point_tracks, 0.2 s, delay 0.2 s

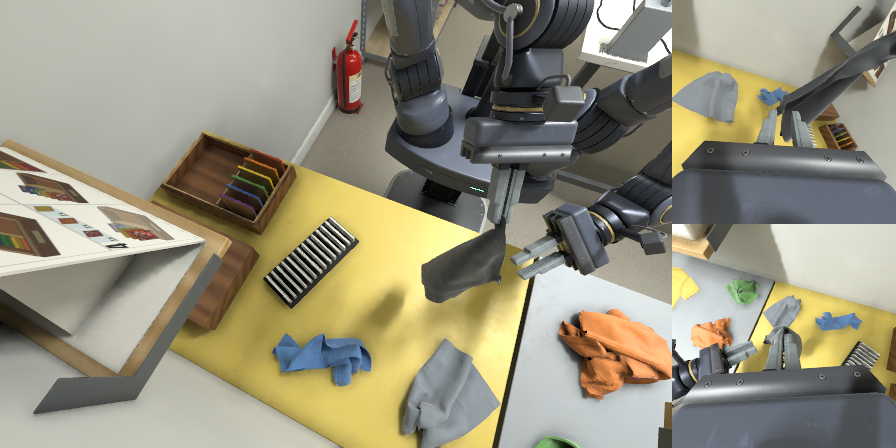R 219 -15 422, 2 90 43, -100 1 4, 2. L 328 74 552, -85 51 14, -53 -83 -20, 20. Base. Camera 801, -4 -42 -91
0: (518.4, 118.3, 0.371)
1: (506.7, 211.8, 0.422)
2: (490.0, 211.9, 0.423)
10: (588.1, 230.5, 0.535)
11: (517.4, 255.8, 0.548)
12: (526.7, 274.1, 0.556)
base: (0.000, 0.000, 0.000)

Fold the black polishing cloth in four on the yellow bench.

0: (518.5, 118.2, 0.371)
1: (505.9, 211.8, 0.422)
2: (490.7, 211.8, 0.423)
10: (576.9, 235.7, 0.539)
11: (507.0, 260.6, 0.552)
12: (516.4, 278.7, 0.560)
